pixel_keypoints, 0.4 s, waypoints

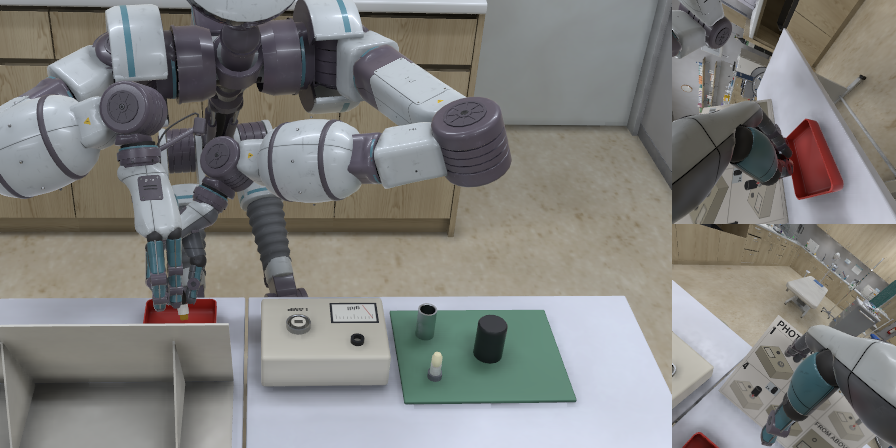R -267 71 1519, -5 81 58, 25 57 -78, 119, tips 21 -14 152, 30 130 154, 6 130 155. L -278 128 1748, 13 99 6, 96 -14 26, 6, tips 21 -43 153, 30 -68 155, 5 -71 155. Camera 1935, 5 -81 -58

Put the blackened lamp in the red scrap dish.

R325472500324527500334608500 L337529513352625511341627512t501488497i499508497m500504498
